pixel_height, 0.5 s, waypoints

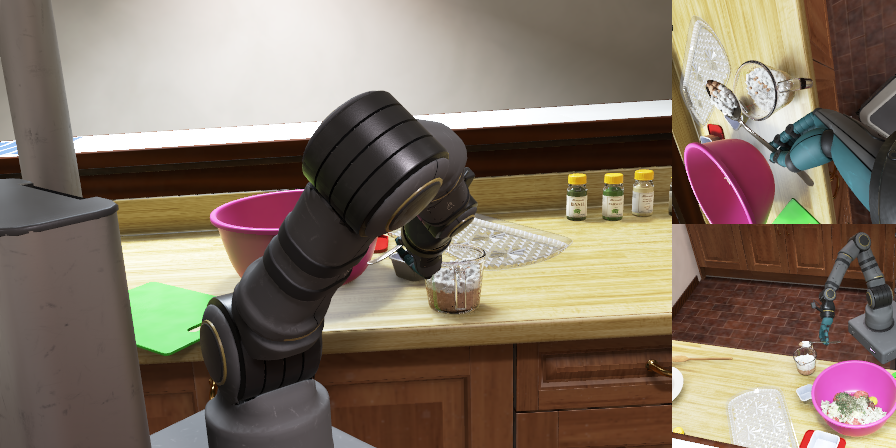R 82 291 974, -41 4 91, 31 95 10, 0, tips 13 32 104, 22 42 105, 7 42 105. Camera 414, -2 25 97, 100 6 0

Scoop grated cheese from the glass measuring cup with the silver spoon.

R401243127500500501500t502524489i496491496m497488492
